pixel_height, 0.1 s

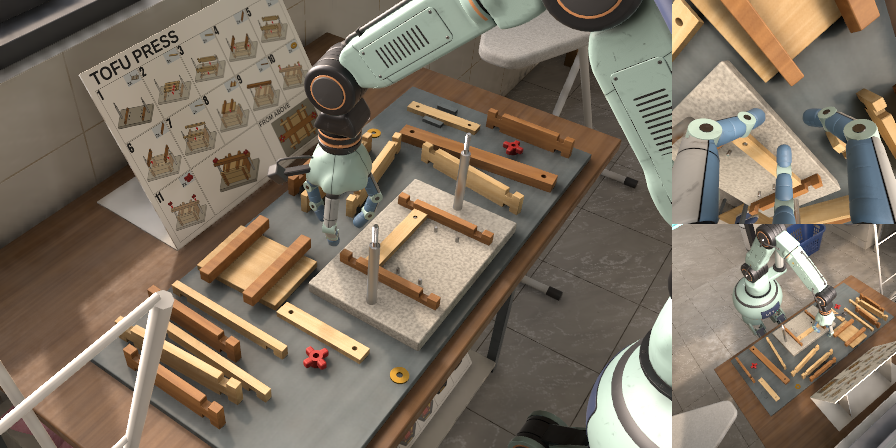R 11 776 847, 0 100 0, 23 0 97, 46, tips 0 -31 147, 27 16 146, -27 16 147. Base. Camera 848, 1 68 74, 100 -1 0

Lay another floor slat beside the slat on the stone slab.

R321228070500534501500t500500500i500500500m500500500 B500500500
